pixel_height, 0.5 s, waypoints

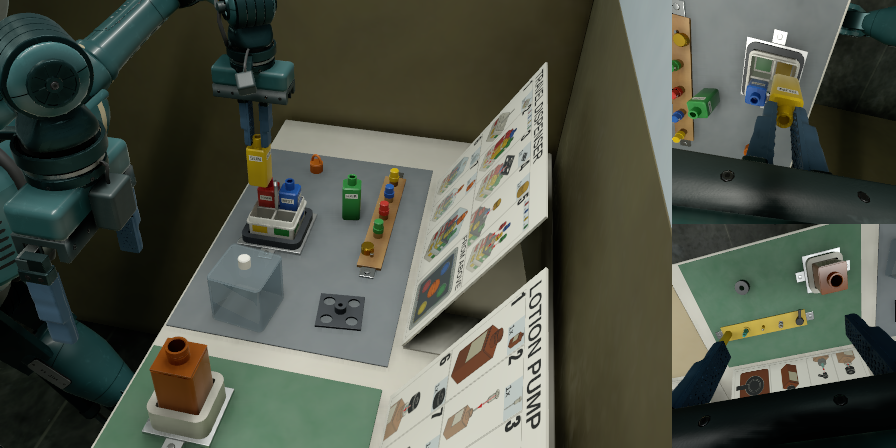R -210 425 454, 0 100 0, 23 0 97, 110. L -116 549 910, 0 100 0, -97 0 23, 15. Base. Camera 743, 0 62 79, 100 -1 0

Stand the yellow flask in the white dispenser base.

R098280318 L258162147500500500493 B500500500
